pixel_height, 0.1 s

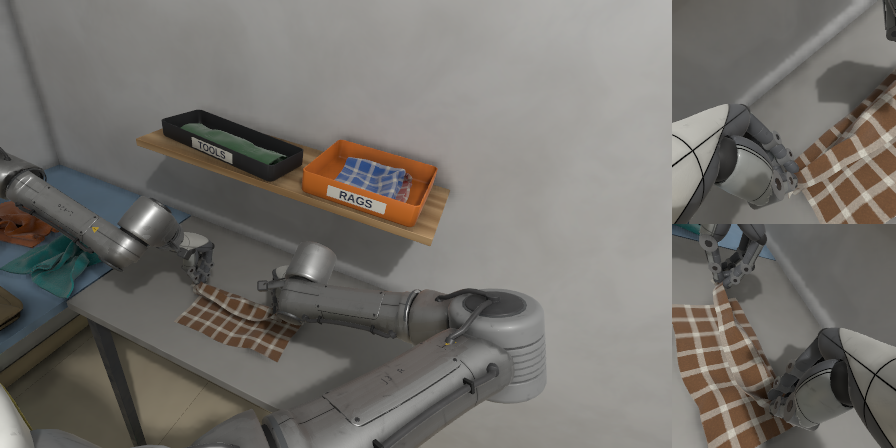R -41 666 596, -4 99 -9, -30 8 95, 0, tips 17 44 134, 25 55 136, 6 56 137, -11 51 132. L -248 667 671, -3 100 -8, -45 -9 -89, 0, tips 18 -46 133, 25 -59 135, 7 -58 134, -12 -54 132. Base. Camera 752, 7 57 82, 99 -13 0

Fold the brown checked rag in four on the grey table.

R277314076495500502500t503522491i496486494m500491496r500500500 L195283076495500503500t501484493i498512496m500503498
